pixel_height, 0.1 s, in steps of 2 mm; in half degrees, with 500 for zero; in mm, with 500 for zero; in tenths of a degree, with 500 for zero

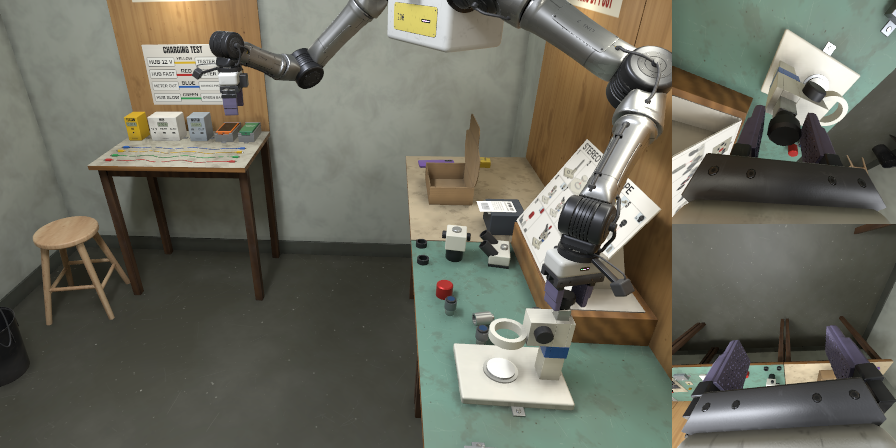R -314 383 1422, -1 100 -1, -3 1 100, 94. L 426 588 738, -1 100 0, -98 -1 -18, 45. Base. Camera 1587, -1 49 87, 100 3 0

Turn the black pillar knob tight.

R233105602 L565297500500445500500 B500500500
